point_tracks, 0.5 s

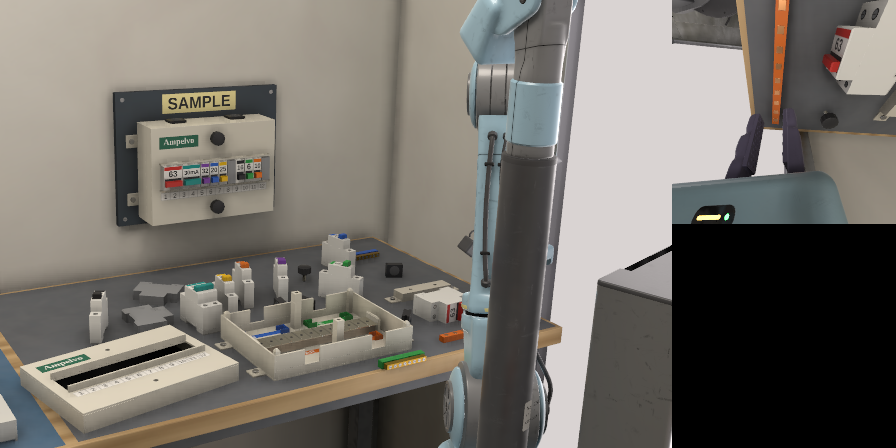R 282 105 1616, -4 96 28, -76 -21 61, 24. Base. Camera 621, 4 -96 -28
0: (508.5, 216.7, 1.583)
1: (513.2, 288.2, 1.603)
2: (490.7, 281.7, 1.630)
base: (0.000, 0.000, 0.000)

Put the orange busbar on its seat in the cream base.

0: (509.0, 235.6, 1.591)
1: (510.9, 307.3, 1.607)
2: (493.8, 298.9, 1.643)
